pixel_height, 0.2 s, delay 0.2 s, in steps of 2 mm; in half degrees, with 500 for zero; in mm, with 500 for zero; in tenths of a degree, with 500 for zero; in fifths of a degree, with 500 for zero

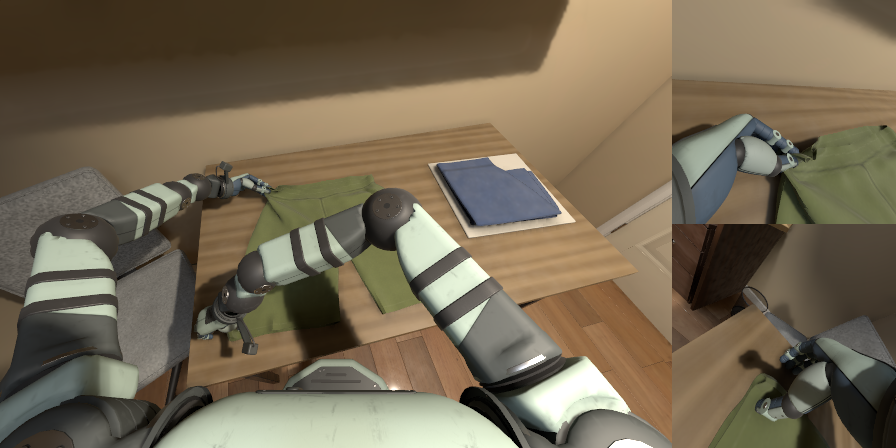R -253 609 123, 2 100 0, -99 2 -16, 57, tips 12 5 104, 18 74 105, 4 74 105, -11 75 102. L -213 576 533, 88 47 -1, 16 -33 -93, 0, tips 9 -33 105, 18 -40 105, 3 -43 107, -10 -38 102. Base. Head 0 55. Camera 1402, 0 82 57, 100 0 0

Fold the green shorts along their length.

R226330396500500500487t500507500i500492500m500494500r500494500 L266188413t508467482i497520490m501513493r500499501 B500500500
